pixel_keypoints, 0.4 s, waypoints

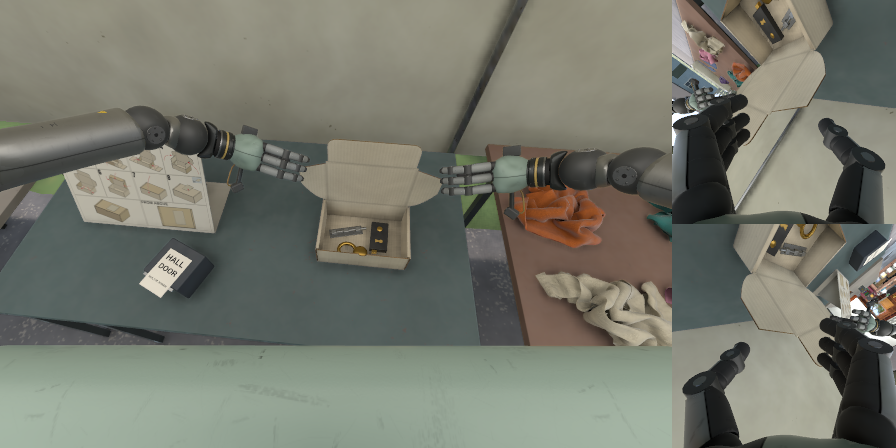R 283 -110 703, -75 -4 66, -64 26 -72, 81, tips 0 -50 145, 23 48 147, 0 49 147, -23 48 147. L -109 -148 730, 81 12 58, -50 -37 78, 81, tips 0 51 145, 23 -49 147, 0 -48 147, -23 -49 147. Base. Head 0 60. Camera 1613, 0 -50 -87

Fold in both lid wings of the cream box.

R646422544603429544584432540t500500500i500500500m500500500r500500500 L433394530466411533487419528t500500500i500500500m500500500r500500500 B500500500
